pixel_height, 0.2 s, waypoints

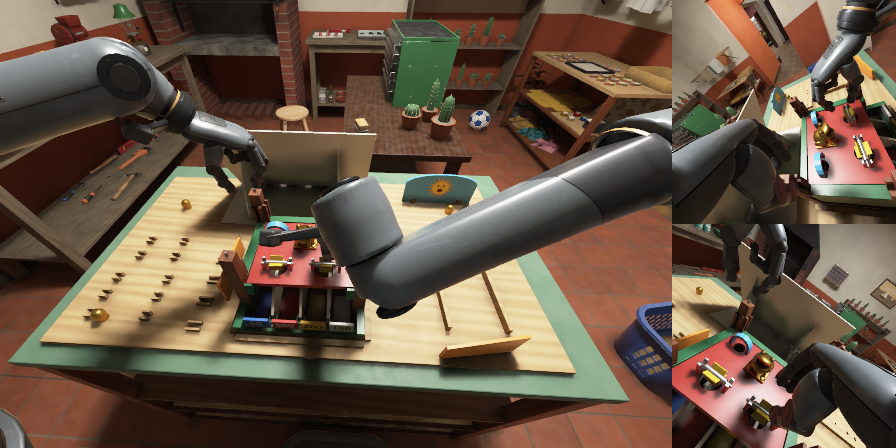R -15 362 297, -7 100 7, -2 -7 100, 28, tips 17 25 123, 26 69 124, 6 69 124, -13 40 66. L -178 293 396, -1 100 0, -89 -1 -45, 30, tips 17 -24 124, 26 -70 124, 6 -70 125, -13 -40 67. Base. Head 3 46. Camera 540, 0 72 70, 100 0 0

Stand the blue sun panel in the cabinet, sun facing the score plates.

R350228198499501499498t500504500i500499500m500499500r500500500 L242181247500500500501t500500500i500500500m500500500r500500500 B500500500 E500500
